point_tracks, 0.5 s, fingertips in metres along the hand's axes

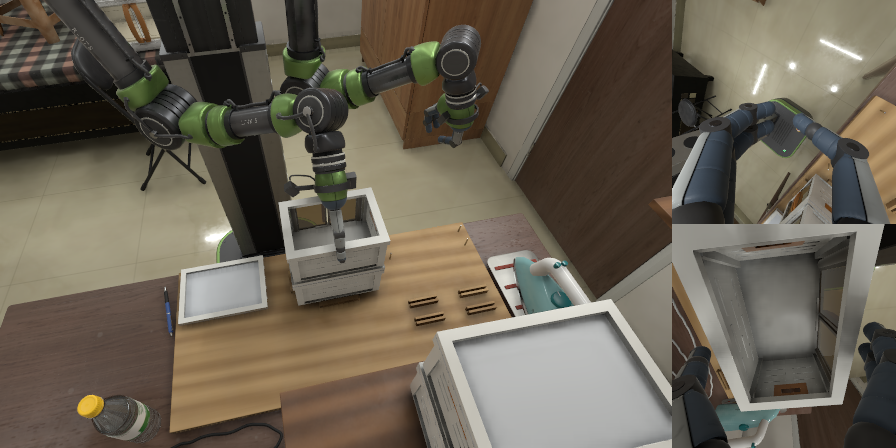R -7 -4 755, 2 58 81, -20 -79 58, 126, tips 0 -89 137, 12 87 138, -12 87 138. L 249 -224 886, -7 15 99, 53 84 -9, 20, tips 0 19 145, 12 -18 146, -12 -18 146. Base. Camera 842, -1 -60 -80
0: (330.0, 181.8, 0.657)
1: (338.9, 250.4, 0.712)
2: (325.1, 194.6, 0.797)
3 thumb: (0.000, -0.089, 0.137)
4 index: (0.012, 0.087, 0.138)
5 middle: (-0.012, 0.087, 0.138)
10: (456.6, 108.6, 0.768)
11: (441.5, 137.8, 0.884)
12: (432.5, 124.5, 0.888)
13 thumb: (0.000, 0.019, 0.145)
14 index: (0.012, -0.018, 0.146)
15 middle: (-0.012, -0.018, 0.146)
base: (0.000, 0.000, 0.000)

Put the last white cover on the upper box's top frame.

0: (305.1, 179.1, 0.621)
1: (316.1, 251.1, 0.678)
2: (304.1, 192.2, 0.761)
3 thumb: (0.000, -0.090, 0.136)
4 index: (0.012, 0.089, 0.137)
5 middle: (-0.012, 0.089, 0.137)
10: (456.5, 108.7, 0.768)
11: (441.5, 137.8, 0.884)
12: (432.5, 124.6, 0.888)
